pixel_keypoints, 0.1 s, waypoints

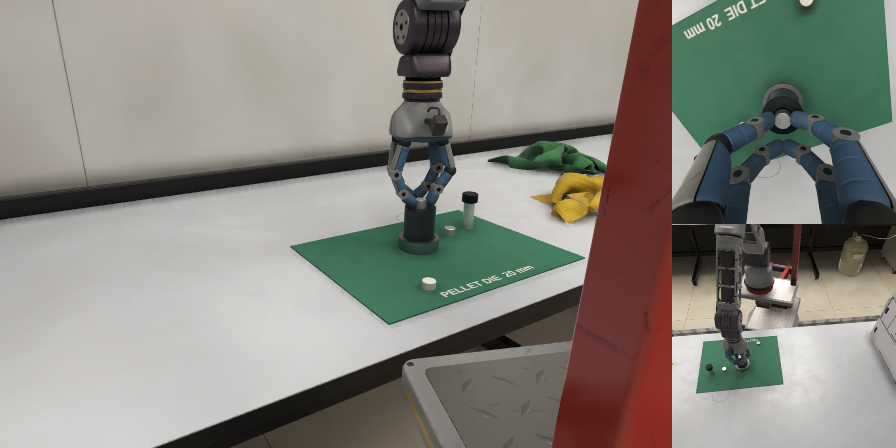R 131 -48 758, 1 94 34, -99 7 -16, 14, tips 18 -16 146, 18 14 146, -18 4 146, -18 -7 146. Base. Camera 298, 0 -94 -34

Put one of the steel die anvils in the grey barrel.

R583344501590455501568456500t500499500i500501500m500501500r500499500
